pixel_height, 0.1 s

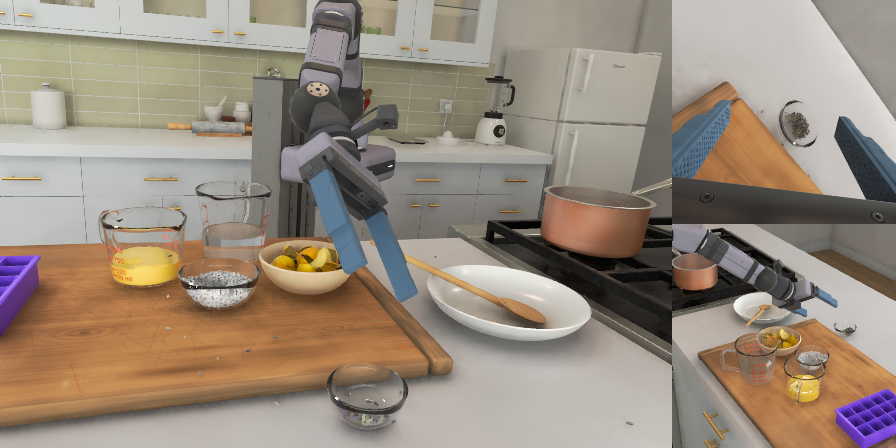R 61 198 506, 32 58 -75, -57 -51 -64, 108. Camera 303, 2 27 96, 100 -6 0

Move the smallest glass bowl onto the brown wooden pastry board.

R375280101503513488500
